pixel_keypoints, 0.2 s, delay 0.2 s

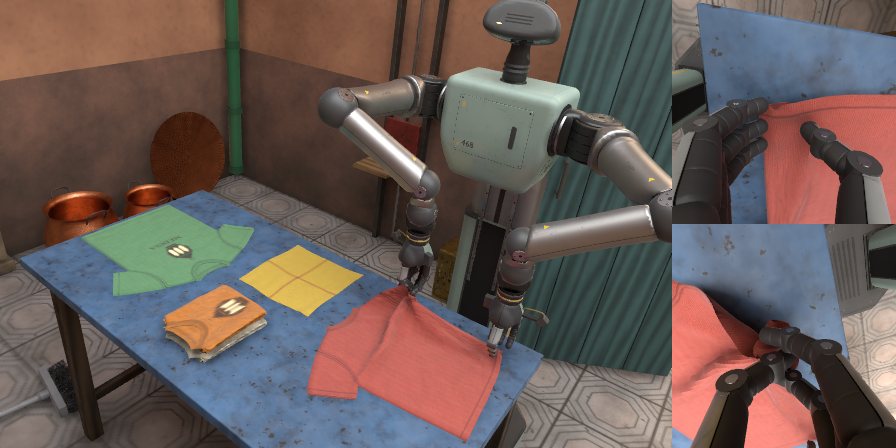R 201 171 1458, -6 87 48, 82 -23 53, 0, tips 0 3 141, 23 -12 140, 0 18 150, -23 -11 140. L 397 298 1328, -4 86 51, -57 40 -72, 31, tips 0 26 145, 23 -24 147, 0 -24 147, -23 -24 147. Base. Camera 1716, 6 -87 -48

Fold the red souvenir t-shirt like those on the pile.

R578536500t500515490i500500500m500475490r500499499 L663625505650691503658671507t500500500i500500500m500500499r500499500 B500500500
